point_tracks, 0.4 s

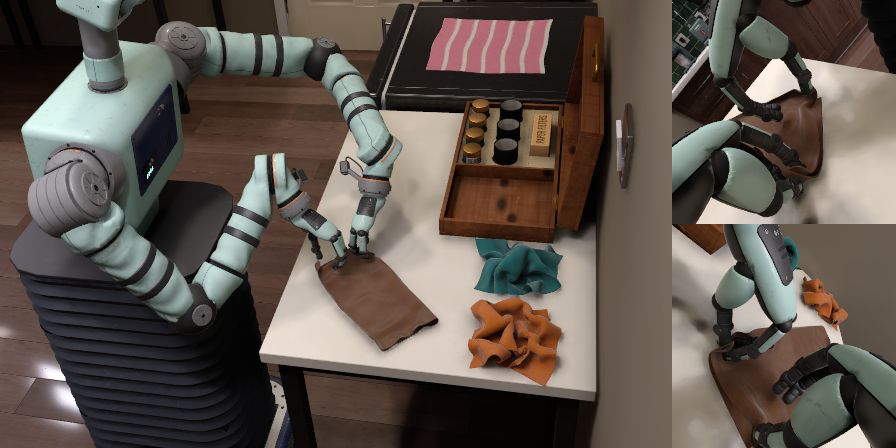R -15 66 1607, 10 78 62, 82 29 -50, 31, tips 13 18 105, 18 61 106, 3 61 105. L 56 50 1649, 9 78 62, 33 -61 72, 0, tips 15 -37 102, 25 -47 104, 3 -48 105. Base. Camera 1087, -10 -77 -62
0: (320.5, 208.4, 1.532)
1: (317.0, 252.9, 1.619)
2: (338.2, 261.0, 1.594)
3: (0.013, 0.018, 0.105)
4: (0.018, 0.061, 0.106)
5: (0.003, 0.061, 0.105)
10: (358.9, 200.5, 1.575)
11: (364.7, 245.1, 1.656)
12: (361.7, 251.5, 1.642)
13: (0.015, -0.037, 0.102)
14: (0.025, -0.047, 0.104)
15: (0.003, -0.048, 0.105)
base: (0.000, 0.000, 0.000)

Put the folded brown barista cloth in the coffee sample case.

0: (322.6, 215.9, 1.542)
1: (319.0, 259.6, 1.630)
2: (339.9, 267.8, 1.605)
3: (0.012, 0.018, 0.105)
10: (359.4, 201.4, 1.576)
11: (365.2, 245.8, 1.658)
12: (362.2, 252.2, 1.644)
13: (0.016, -0.059, 0.090)
14: (0.017, -0.033, 0.097)
15: (0.004, -0.040, 0.101)
